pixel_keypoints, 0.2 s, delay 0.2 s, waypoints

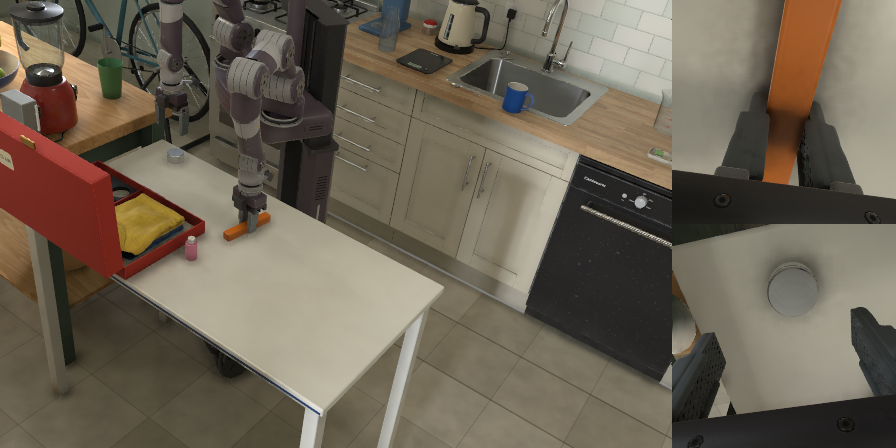R -525 -317 2271, -11 80 58, 80 42 -42, 94. L -258 5 2072, -13 81 57, 73 46 -50, 25. Base. Camera 2048, 12 -81 -58

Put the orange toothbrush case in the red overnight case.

R336301500324342500349361500 L414443496414497499409493493 B500500500
